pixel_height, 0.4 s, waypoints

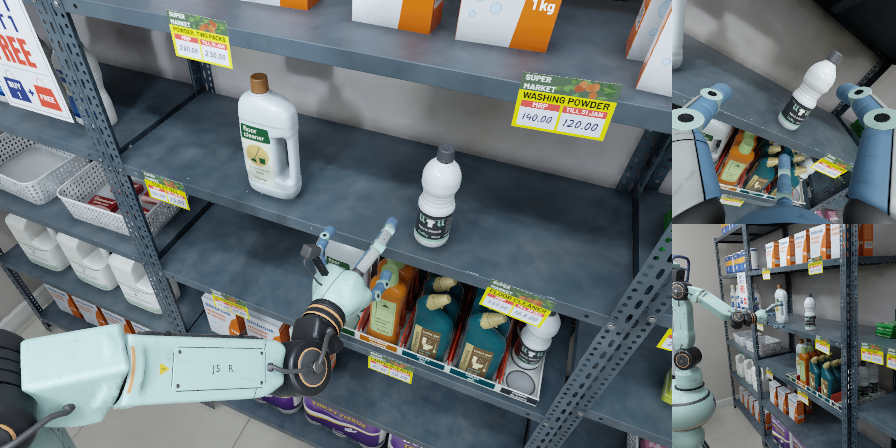R 52 585 562, 43 0 90, 90 0 -43, 126, tips 0 -71 147, 62 35 146, -61 36 147. Base. Camera 1071, 0 69 72, 100 0 0

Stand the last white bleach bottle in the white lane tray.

R366241498500501500501t500500500i500500500m500500500 B500500500
